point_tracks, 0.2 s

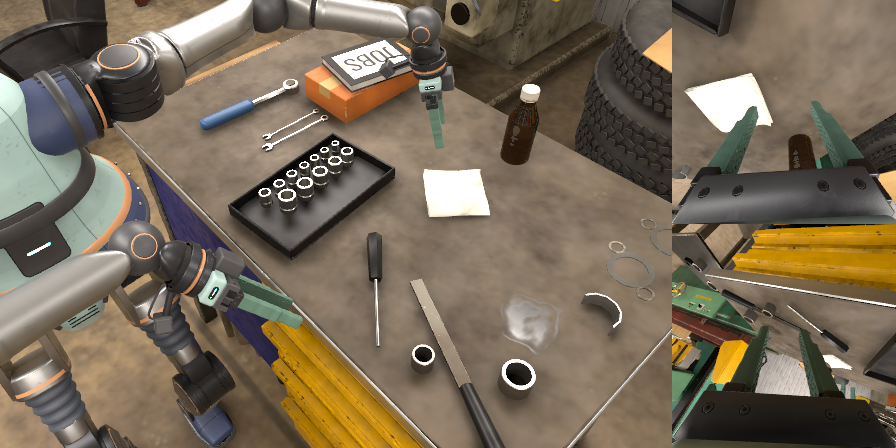R -69 124 801, 77 41 48, -33 -38 86, 40. L 213 -193 1151, 26 69 67, 16 -72 68, 71. Camera 1651, -4 -68 -73
0: (213.1, 279.0, 0.743)
1: (292.4, 321.0, 0.775)
2: (281.4, 299.2, 0.827)
10: (430.3, 78.3, 1.070)
11: (439.7, 115.9, 1.182)
12: (438.1, 142.7, 1.120)

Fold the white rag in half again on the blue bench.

0: (213.2, 279.3, 0.743)
1: (292.5, 321.3, 0.775)
2: (281.5, 299.5, 0.827)
10: (404.8, 73.6, 1.076)
11: (428.0, 111.0, 1.179)
12: (419.2, 139.1, 1.112)
